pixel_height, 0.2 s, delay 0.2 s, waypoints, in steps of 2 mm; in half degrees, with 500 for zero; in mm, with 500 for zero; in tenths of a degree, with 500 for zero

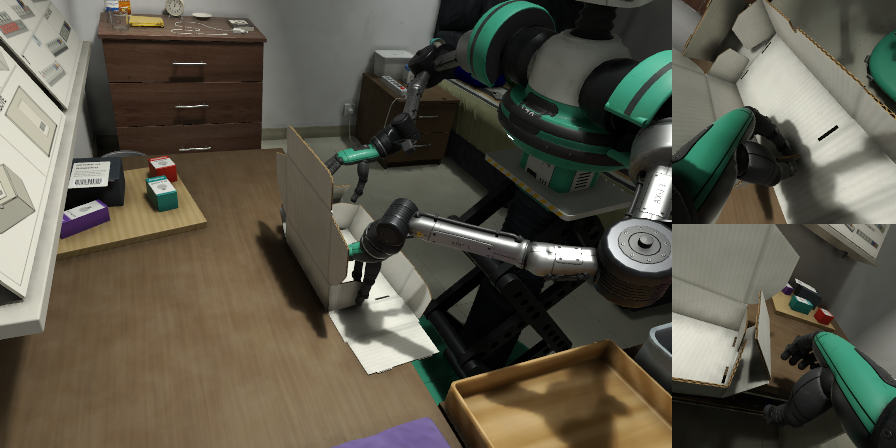R 72 574 986, -25 94 -25, -95 -28 -11, 67, tips 15 6 124, 21 88 125, 4 88 125, -13 88 121, -27 90 109. L 109 616 671, -4 97 -24, 40 -20 -89, 27, tips 15 -34 125, 20 -46 120, 4 -106 123, -13 -107 121, -28 -103 103. Base. Camera 1402, 6 56 83, 99 -11 0

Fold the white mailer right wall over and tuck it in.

R347199418501500500499t500500500i500500500r500500500l500500500 L356298389497500498485t502482494i500511494m500501502r500500500l500498500 B500500500
